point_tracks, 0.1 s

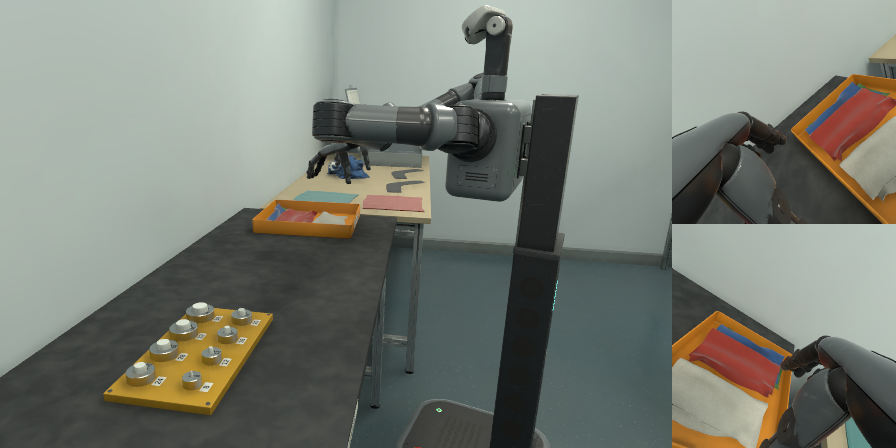R 61 -220 1827, -14 96 25, -95 -20 24, 96, tips 17 -13 122, 29 102 125, 6 107 124, -18 107 121. L -16 -152 1585, -9 92 38, 93 22 -30, 96, tips 16 12 122, 29 -105 124, 6 -107 125, -18 -107 121. Base. Camera 523, 2 -96 -28
0: (356.4, 130.4, 1.797)
1: (366.9, 165.9, 1.813)
2: (336.7, 160.6, 1.840)
3: (0.017, -0.013, 0.122)
4: (0.029, 0.102, 0.125)
5: (0.006, 0.107, 0.124)
6: (-0.018, 0.107, 0.121)
10: (333.3, 138.5, 1.540)
11: (346.9, 179.0, 1.568)
12: (313.2, 172.1, 1.603)
13: (0.016, 0.012, 0.122)
14: (0.029, -0.105, 0.124)
15: (0.006, -0.107, 0.125)
16: (-0.018, -0.107, 0.121)
base: (0.000, 0.000, 0.000)

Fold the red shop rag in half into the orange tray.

done
